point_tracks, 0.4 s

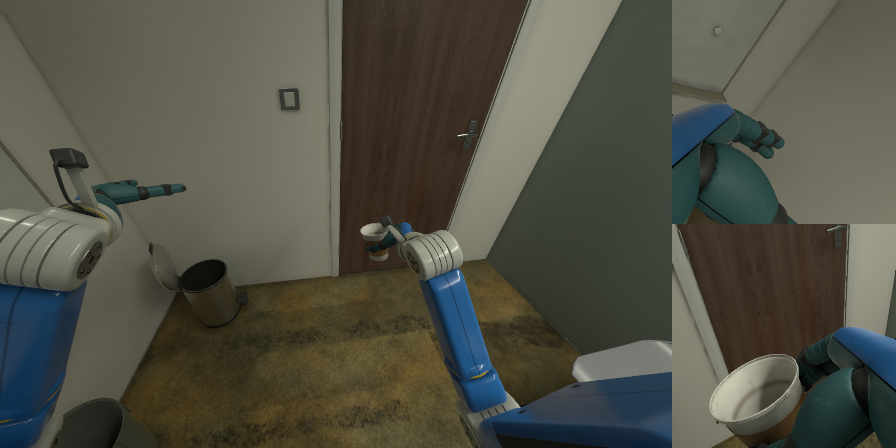R 113 46 599, -57 27 78, 64 -44 62, 55, tips 15 10 125, 21 80 126, 4 79 125. L -341 -68 419, 27 -38 88, 96 7 -27, 96, tips 15 12 123, 21 -106 124, 4 -106 125. Base. Head -12 35. Camera 1314, 0 -82 -57
0: (415.3, 229.2, 0.505)
1: (369.6, 247.5, 0.575)
2: (384.3, 233.7, 0.622)
3: (0.015, 0.010, 0.125)
4: (0.021, 0.080, 0.126)
5: (0.004, 0.079, 0.125)
10: (67.5, 206.9, 0.313)
11: (176.6, 187.5, 0.404)
12: (130.5, 185.7, 0.435)
13: (0.015, 0.012, 0.123)
14: (0.021, -0.106, 0.124)
15: (0.004, -0.106, 0.125)
base: (0.000, 0.000, 0.000)
head: (-0.208, 0.612)

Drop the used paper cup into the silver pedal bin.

0: (415.7, 229.2, 0.506)
1: (371.5, 246.0, 0.581)
2: (383.3, 235.0, 0.618)
3: (0.015, 0.018, 0.124)
4: (0.021, 0.074, 0.125)
5: (0.004, 0.076, 0.125)
10: (69.4, 206.4, 0.314)
11: (177.9, 187.2, 0.405)
12: (131.6, 185.4, 0.436)
base: (0.063, -0.036, 0.122)
